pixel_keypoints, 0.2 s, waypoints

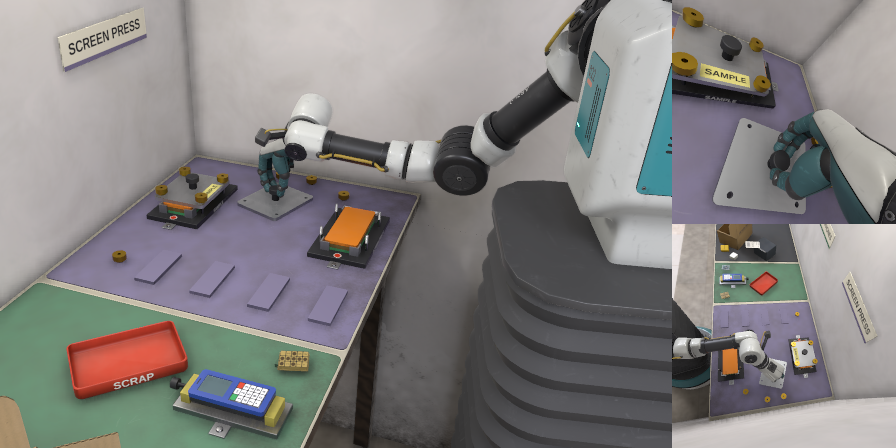R -132 -78 1426, -4 86 50, -62 -41 66, 19, tips 15 29 124, 24 63 125, 6 63 124, -10 40 62, -21 39 56. Base. Camera 687, 4 -86 -50

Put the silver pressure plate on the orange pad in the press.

R439369500442448503436442496t503527489i498487495m500488495r500500497l500500499 B500500500
